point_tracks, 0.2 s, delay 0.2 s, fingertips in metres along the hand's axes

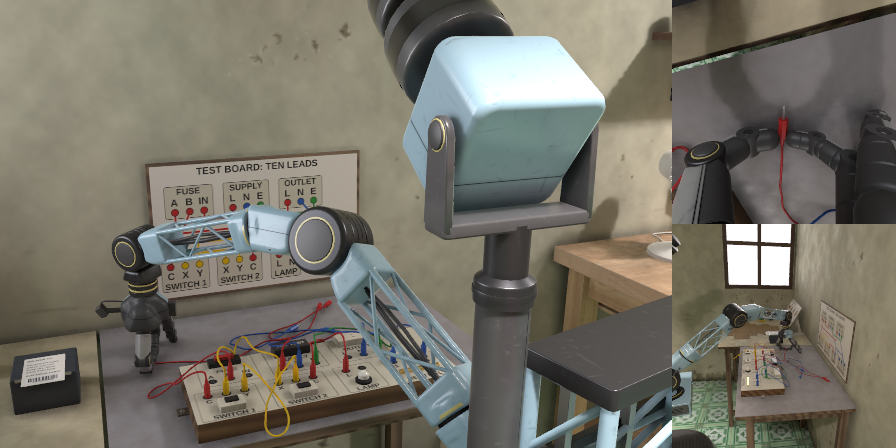R -409 310 1458, -1 94 33, -7 -33 94, 6, tips 0 -17 157, 30 110 169, 0 12 160, -30 112 167. Camera 1519, 0 -96 -27
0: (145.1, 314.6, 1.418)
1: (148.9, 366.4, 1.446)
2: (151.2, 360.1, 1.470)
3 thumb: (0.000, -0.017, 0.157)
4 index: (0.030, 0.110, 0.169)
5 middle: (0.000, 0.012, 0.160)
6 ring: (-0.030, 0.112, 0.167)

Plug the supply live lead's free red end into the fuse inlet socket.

0: (144.9, 313.2, 1.417)
1: (149.0, 364.3, 1.448)
2: (150.8, 359.5, 1.467)
3 thumb: (0.000, -0.010, 0.154)
4 index: (0.030, 0.110, 0.168)
5 middle: (0.000, 0.000, 0.153)
6 ring: (-0.030, 0.110, 0.169)
